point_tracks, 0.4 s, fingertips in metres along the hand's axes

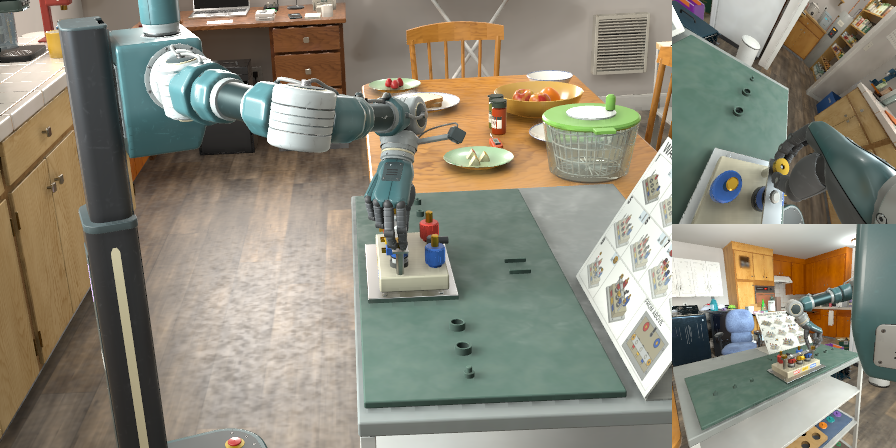R 113 27 1645, 6 93 36, -30 36 -88, 15, tips 15 31 124, 24 59 125, 7 62 125, -10 43 56, -22 42 51. Base. Camera 1548, -5 -93 -36
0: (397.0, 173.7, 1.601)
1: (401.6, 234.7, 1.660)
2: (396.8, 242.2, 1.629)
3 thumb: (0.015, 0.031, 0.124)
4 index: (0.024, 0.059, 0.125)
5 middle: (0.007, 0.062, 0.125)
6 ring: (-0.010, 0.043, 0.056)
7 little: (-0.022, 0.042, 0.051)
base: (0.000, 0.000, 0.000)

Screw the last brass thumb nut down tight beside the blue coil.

0: (397.3, 173.4, 1.602)
1: (400.9, 235.9, 1.654)
2: (398.0, 240.3, 1.636)
3 thumb: (0.019, 0.050, 0.118)
4 index: (0.022, 0.050, 0.122)
5 middle: (0.006, 0.051, 0.121)
7 little: (-0.021, 0.041, 0.051)
